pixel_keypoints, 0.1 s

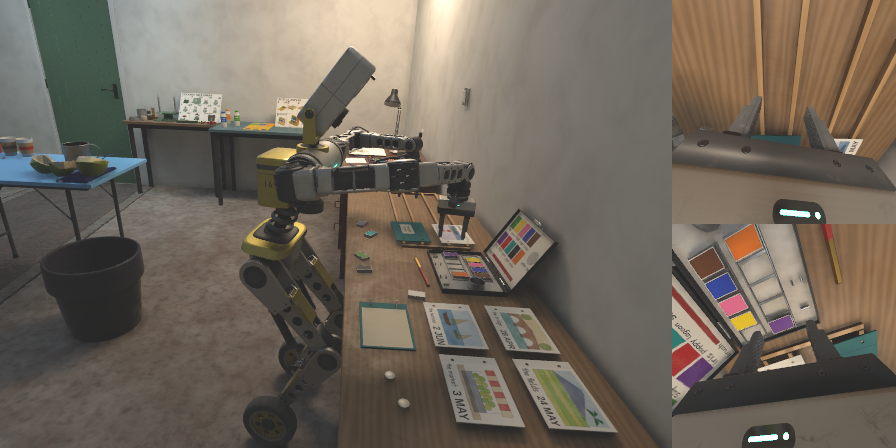R 375 33 1277, -4 92 38, -98 -11 17, 60. L 301 -124 1652, -3 92 38, 98 11 -18, 60. Base. Camera 596, 4 -92 -38

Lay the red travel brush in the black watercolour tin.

R619461499626517498601512500 L573413500580456500561453500 B500500500
